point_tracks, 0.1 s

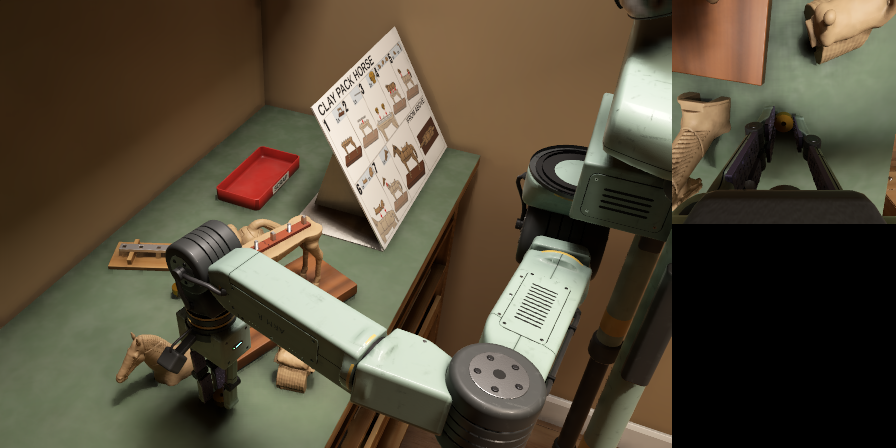R -161 234 944, -2 80 61, 79 38 -47, 23. Base. Camera 792, 2 -80 -60
0: (213.0, 329.4, 0.871)
1: (209.7, 381.5, 0.954)
2: (231.3, 396.6, 0.934)
base: (0.000, 0.000, 0.000)

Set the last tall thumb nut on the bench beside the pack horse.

0: (213.2, 330.5, 0.872)
1: (212.1, 384.0, 0.953)
2: (229.0, 395.9, 0.937)
